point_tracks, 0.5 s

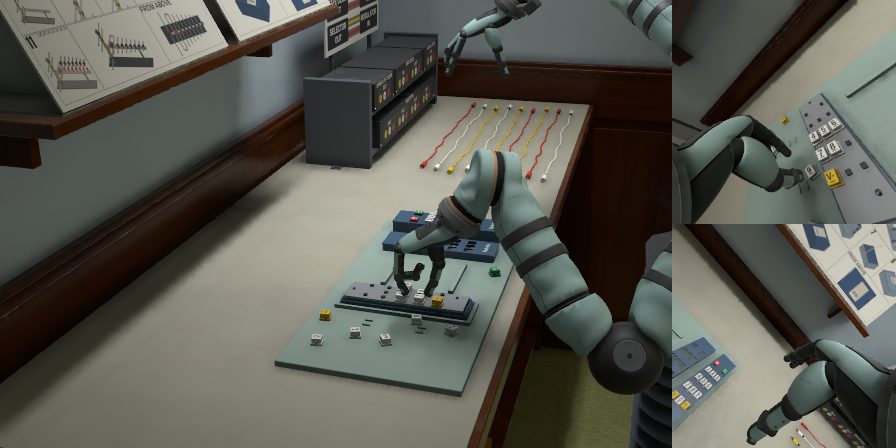R 250 -272 1586, 2 93 37, -95 -9 28, 81, tips 13 -10 103, 18 89 104, 3 90 105. L 116 94 1291, -1 93 37, 100 4 -7, 11, tips 12 -22 105, 13 -55 106, 5 -36 62. Base. Camera 1429, -2 -93 -37
0: (478.2, 1.1, 1.542)
1: (504.4, 71.2, 1.572)
2: (447.9, 69.0, 1.600)
3: (0.013, -0.010, 0.103)
4: (0.018, 0.089, 0.104)
5: (0.003, 0.090, 0.105)
10: (419.0, 210.3, 1.246)
11: (426.0, 288.2, 1.290)
12: (404.5, 287.2, 1.292)
13: (0.012, -0.022, 0.105)
14: (0.013, -0.055, 0.106)
15: (0.005, -0.036, 0.062)
base: (0.000, 0.000, 0.000)

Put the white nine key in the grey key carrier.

0: (478.2, 1.1, 1.542)
1: (504.4, 71.2, 1.572)
2: (447.8, 68.9, 1.600)
10: (418.7, 238.1, 1.262)
11: (425.4, 314.1, 1.306)
12: (404.6, 313.1, 1.308)
15: (0.005, -0.037, 0.061)
